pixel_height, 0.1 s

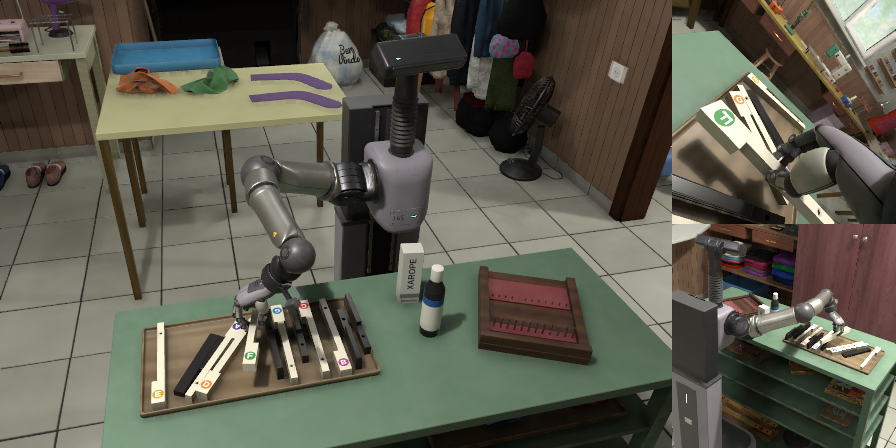R -162 857 905, 0 100 0, -100 0 4, 9, tips 12 28 104, 20 50 105, 5 50 105, -9 36 47. Base. Camera 945, 1 55 83, 100 -2 0

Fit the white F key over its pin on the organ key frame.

R254323093500499500491t502513495i499494498m500494497r500500501
